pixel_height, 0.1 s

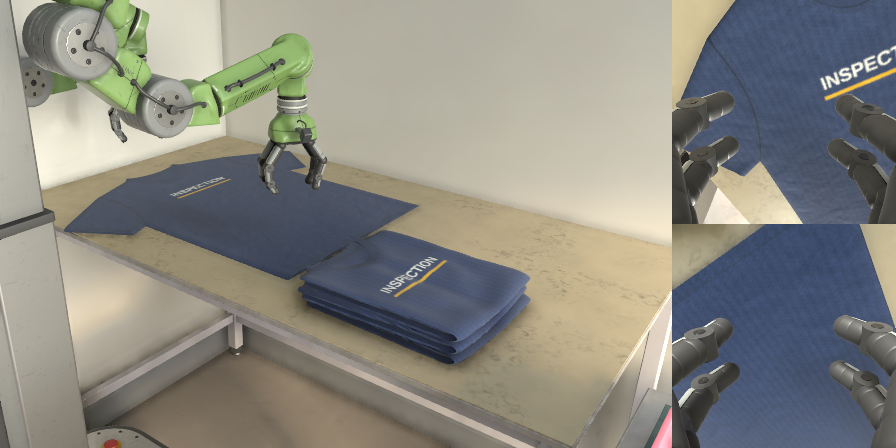R -80 487 1337, 0 100 0, -91 0 -41, 69, tips 18 -43 147, 18 42 146, -18 42 146, -18 -43 147. L -457 463 1605, 0 100 0, 89 0 45, 70, tips 18 43 147, 18 -43 147, -18 -43 147, -18 43 147. Base. Camera 631, 1 40 92, 100 -2 0

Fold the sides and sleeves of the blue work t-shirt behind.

R296191130500484500501t500500500i500500500m500500500r500500499 L135138147501486501501t500500500i500500500m500500500r500500500 B500500500
